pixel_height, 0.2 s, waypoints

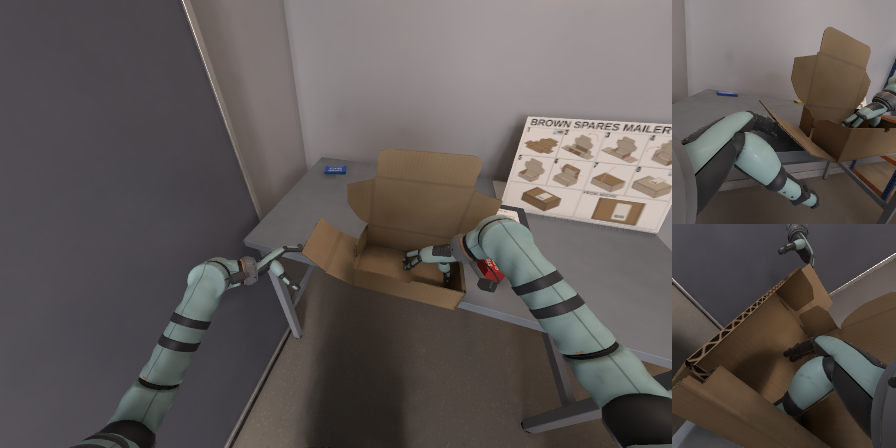R 209 485 348, 4 99 12, -90 -2 44, 81, tips 12 -10 103, 18 88 105, 4 91 105. L -100 452 345, 86 49 -16, -28 19 -94, 81, tips 13 10 103, 17 -88 104, 4 -90 105. Base. Head 14 31. Camera 497, -3 66 75, 100 4 0

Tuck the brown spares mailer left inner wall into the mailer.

R425273006499500500499t502498499i500502500m501497501 L303265053507518500500t500500500i501499500 B500500500
